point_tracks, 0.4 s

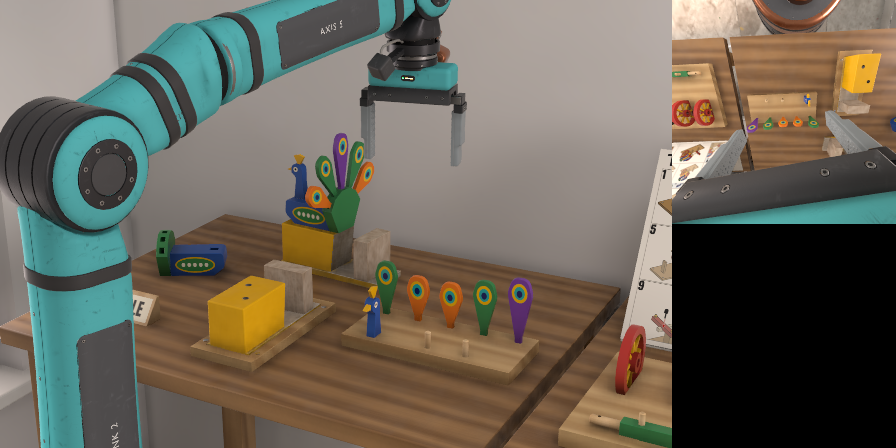R 103 -97 1512, 1 94 34, -94 -10 32, 110. Base. Camera 745, -1 -94 -34
0: (412.1, 63.5, 1.472)
1: (458.3, 155.3, 1.491)
2: (365.5, 147.6, 1.533)
base: (0.000, 0.000, 0.000)

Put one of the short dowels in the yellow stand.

0: (416.6, 105.1, 1.499)
1: (462.6, 193.6, 1.524)
2: (369.4, 187.3, 1.555)
